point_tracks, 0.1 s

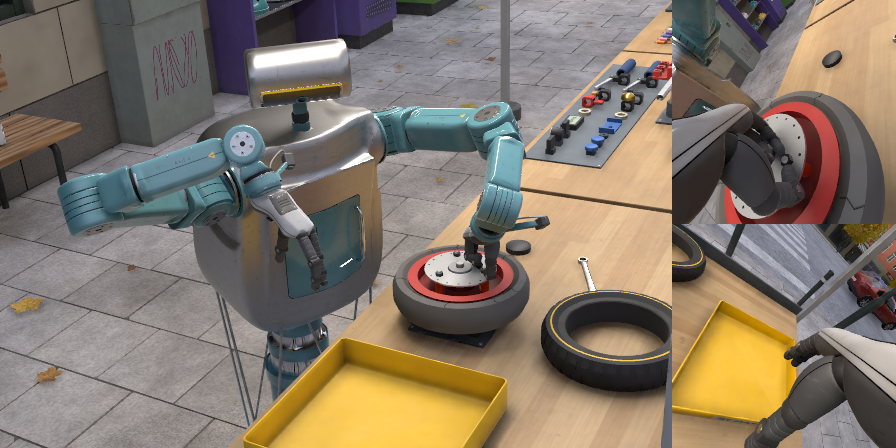R -62 74 1578, 8 89 44, 61 31 -73, 96, tips 15 -12 123, 21 106 124, 4 106 125. L 283 98 1814, 8 89 44, 30 40 -87, 9, tips 18 -30 106, 18 -64 107, 6 -43 74. Base. Camera 1020, -8 -90 -44
0: (291.4, 202.6, 1.525)
1: (279.1, 255.5, 1.621)
2: (318.9, 279.2, 1.536)
3: (0.015, -0.012, 0.123)
4: (0.021, 0.106, 0.124)
5: (0.004, 0.106, 0.125)
10: (480.6, 217.8, 1.761)
11: (484.3, 276.8, 1.801)
12: (477.8, 270.1, 1.826)
13: (0.018, -0.030, 0.106)
14: (0.018, -0.064, 0.107)
15: (0.006, -0.043, 0.074)
base: (0.000, 0.000, 0.000)

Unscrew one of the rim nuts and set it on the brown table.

0: (291.2, 202.6, 1.525)
1: (279.0, 255.5, 1.621)
2: (318.7, 279.2, 1.535)
10: (480.6, 218.1, 1.761)
11: (483.8, 276.6, 1.803)
12: (478.3, 270.9, 1.825)
13: (0.018, -0.035, 0.106)
14: (0.018, -0.060, 0.107)
15: (0.006, -0.044, 0.074)
